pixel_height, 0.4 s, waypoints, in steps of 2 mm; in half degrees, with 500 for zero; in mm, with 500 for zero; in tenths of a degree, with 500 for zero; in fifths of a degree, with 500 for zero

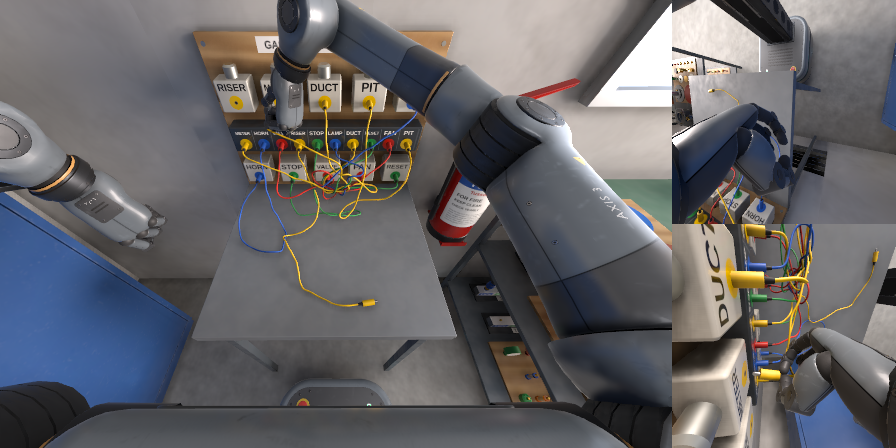R -155 237 527, -76 44 48, 26 88 -40, 0, tips 16 38 108, 24 52 109, 6 45 64, -14 43 56. L -372 326 280, -31 73 62, -63 -64 44, 7, tips 17 -30 107, 25 -62 109, 6 -44 75, -13 -40 67. Base. Head 0 50. Camera 1281, 0 76 65, 100 0 0

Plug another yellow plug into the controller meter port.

R268116522500500500501t502507497i500493496m500500500r500500500 L141221477500500500501t500500500i500500500m500501500r500500500 B500500500
